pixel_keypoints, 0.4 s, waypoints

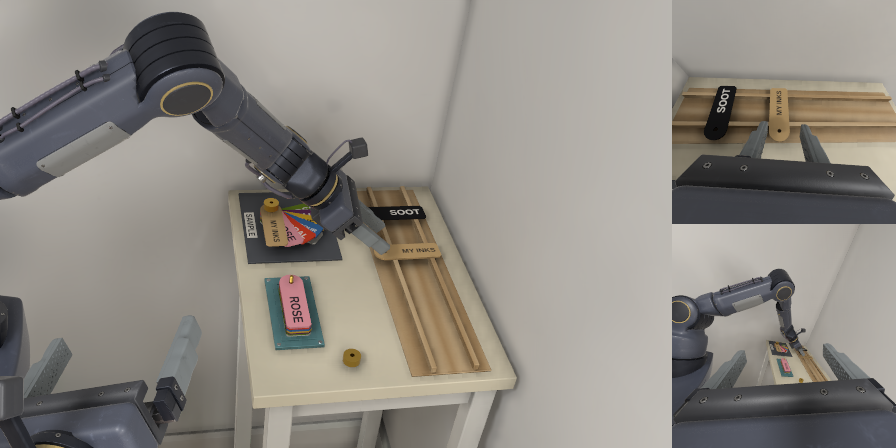R -175 99 637, 10 -54 84, 95 -19 -23, 110. L 69 18 1261, 67 54 50, 9 61 -78, 46. Base. Camera 825, 10 -79 -61

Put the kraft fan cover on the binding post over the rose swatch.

R230851500218697500358661500 L496458502549534506540497506
